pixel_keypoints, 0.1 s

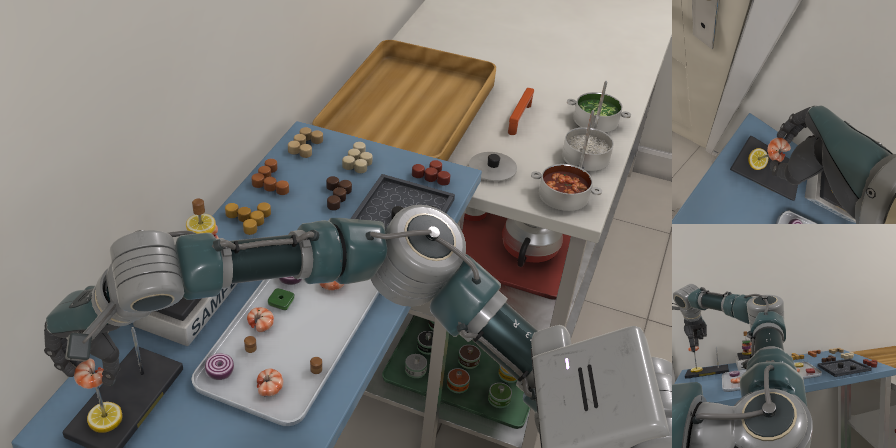R -304 179 1087, -1 76 65, -91 -28 31, 35, tips 15 19 124, 24 69 125, 7 69 125, -10 42 57, -22 41 52. Base. Camera 957, 0 -76 -65

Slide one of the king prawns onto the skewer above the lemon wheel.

R241640520271746521245731517t500507499i500496499m500497499r500500500l501499501 B500500500
